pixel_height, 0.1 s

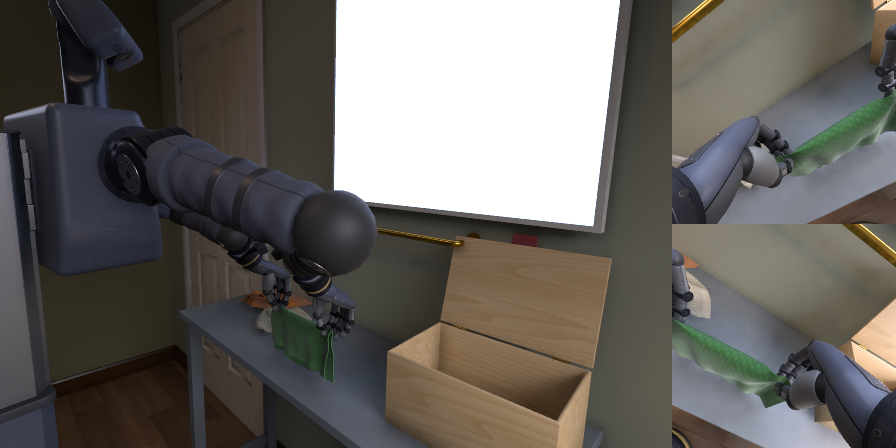R -16 368 810, -11 99 9, 73 2 68, 0, tips 16 41 123, 21 57 125, 5 56 124, -12 51 121, -27 54 109. L -145 369 951, 8 99 -11, -74 -2 -67, 1, tips 16 -41 122, 21 -56 125, 4 -58 124, -12 -52 121, -28 -55 109. Camera 506, 0 15 99, 100 -1 0

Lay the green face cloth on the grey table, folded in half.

R326334126497500502500t501509497i500492497m500498499r500499500l500501500 L277310126497500502499t501492497i499507497m500502499r500499500l500499500
